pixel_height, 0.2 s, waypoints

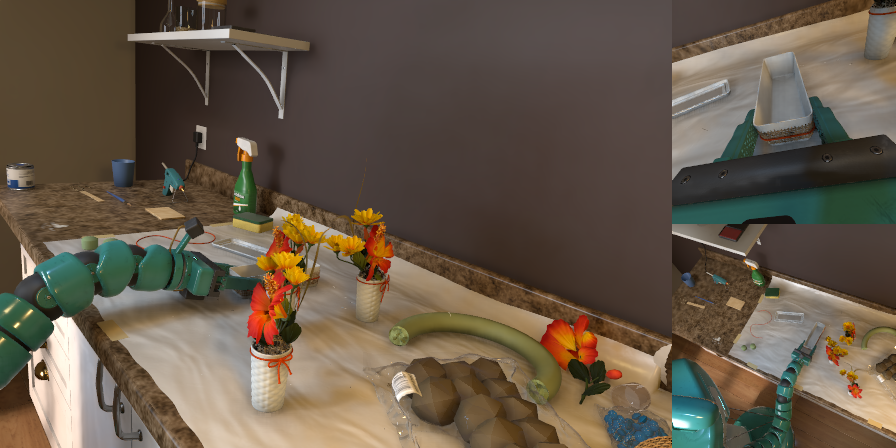R -135 348 897, 78 24 58, 60 0 -80, 61. Camera 380, 2 25 97, 100 -9 0

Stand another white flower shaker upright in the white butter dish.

R244277031500500500527
